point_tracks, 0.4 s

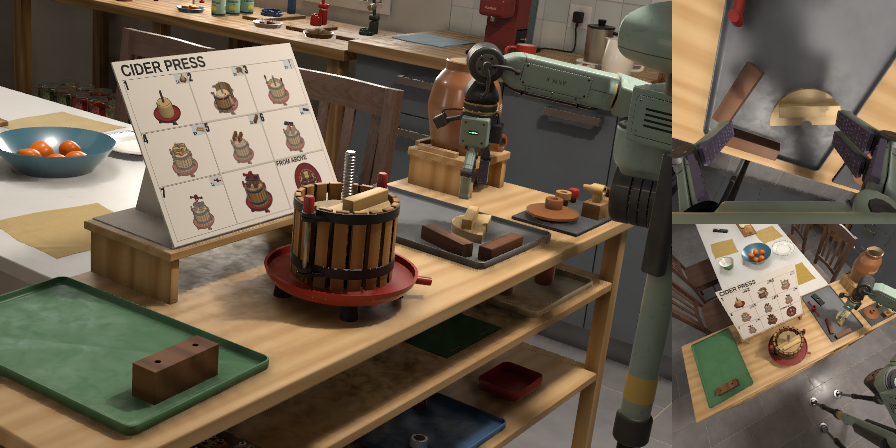R 257 -66 2051, -8 95 31, 29 -27 92, 117. Base. Camera 657, 8 -95 -31
0: (476.4, 127.7, 2.014)
1: (462.4, 197.5, 1.989)
2: (475.0, 180.3, 2.114)
base: (0.000, 0.000, 0.000)

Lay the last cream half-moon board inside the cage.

0: (479.4, 136.4, 2.059)
1: (466.5, 205.1, 2.034)
2: (476.9, 187.0, 2.159)
